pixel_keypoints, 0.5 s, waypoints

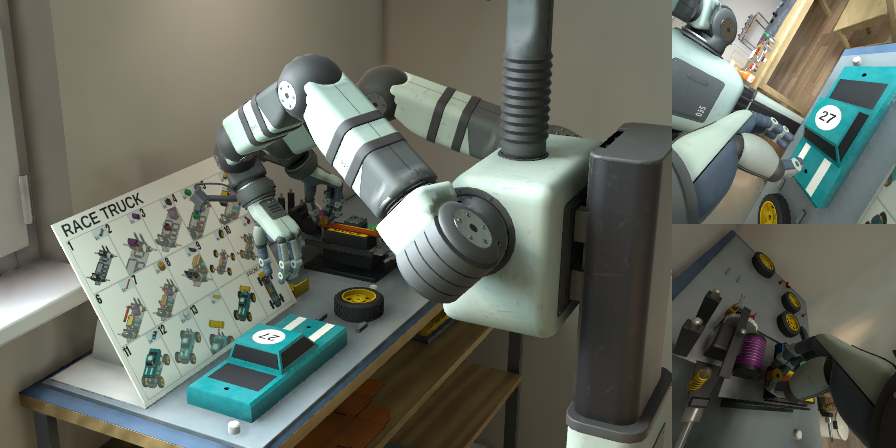R -25 -16 1954, 2 94 34, 84 -20 50, 15, tips 12 24 105, 21 51 106, 5 52 105, -9 37 47. L -95 77 1595, 2 93 36, -72 -23 65, 24, tips 13 -21 104, 20 -57 106, 5 -57 106, -9 -34 55. Base. Camera 772, -1 -94 -35

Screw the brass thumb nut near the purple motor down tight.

R485398500486492493487481506t500496500i499508500m500505500r501497507 L438465500432565499448575501t501500500i500499500m500500499r500500500 B500500500
